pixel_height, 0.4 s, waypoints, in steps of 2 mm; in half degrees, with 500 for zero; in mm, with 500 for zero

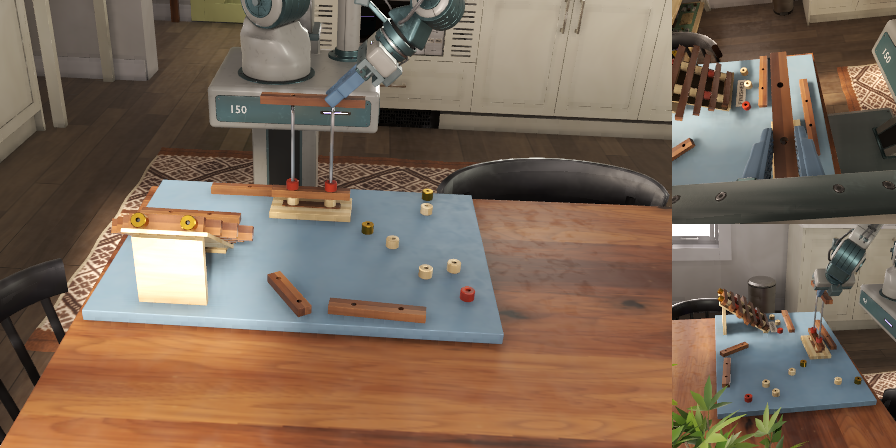R 8 402 1182, -71 71 5, 6 0 100, 21. Camera 1402, 1 48 88, 100 -3 0

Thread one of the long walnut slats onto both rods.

R333120477500500500479
